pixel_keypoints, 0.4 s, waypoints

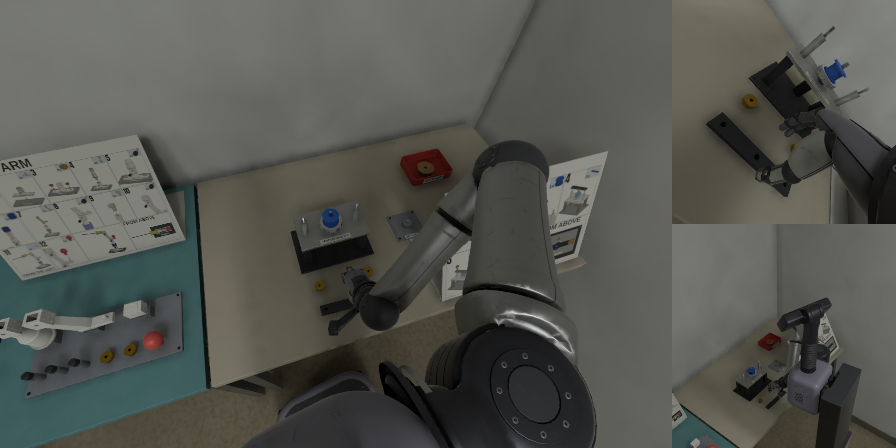R 39 169 712, 0 54 84, -26 -81 52, 59, tips 12 3 105, 19 75 106, 6 75 105, -8 34 55. Base. Head -24 57. Camera 745, 0 -54 -84

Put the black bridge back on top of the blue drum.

R519580505522634502510584507t500500500i500500500m500500500r500500500 B500500500 E500499
